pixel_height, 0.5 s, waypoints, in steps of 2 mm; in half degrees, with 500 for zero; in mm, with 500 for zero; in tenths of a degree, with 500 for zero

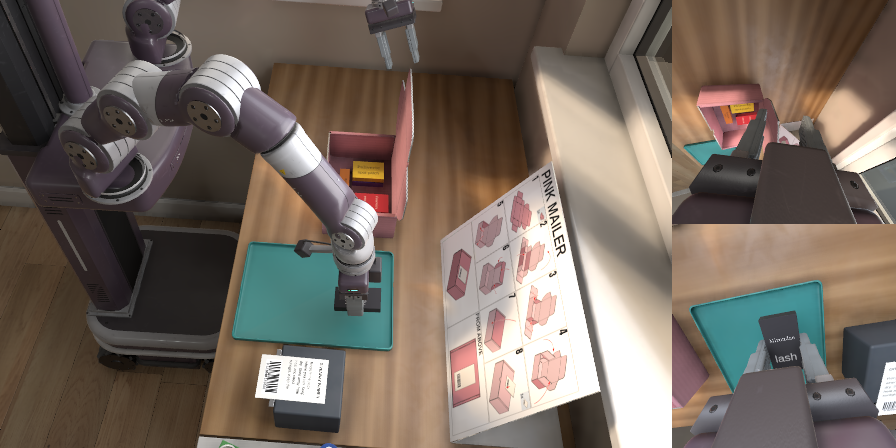R 71 956 551, 9 100 -1, -7 0 -100, 43. L 170 805 1052, 33 89 -33, 93 -36 -6, 48. Base. Camera 1766, 3 80 60, 100 -4 0

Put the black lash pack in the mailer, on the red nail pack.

R369203429500499492490 L401057481 B500500500
